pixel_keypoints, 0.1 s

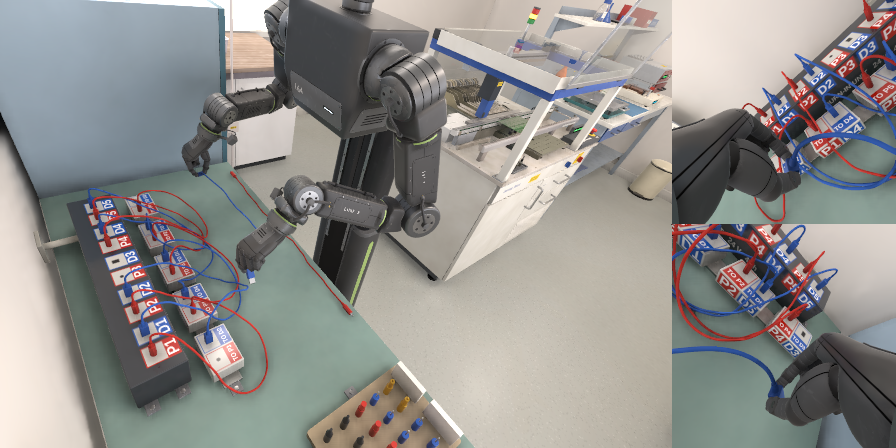R -404 -153 1043, -11 64 76, -82 38 -43, 4, tips 13 27 104, 13 50 105, 6 38 54, -8 35 48, -18 35 43. L -187 94 762, -24 78 58, 73 -25 64, 3, tips 12 -29 104, 15 -51 106, 6 -38 53, -8 -36 47, -19 -35 43. Base. Camera 743, 18 -75 -64

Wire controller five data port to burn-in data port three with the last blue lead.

R336357483351414468346417471t501508498i501492497m500500500r500499500l500500500 L392483474386536488380539494t502485494i501516494m500500500r500500500l501501501
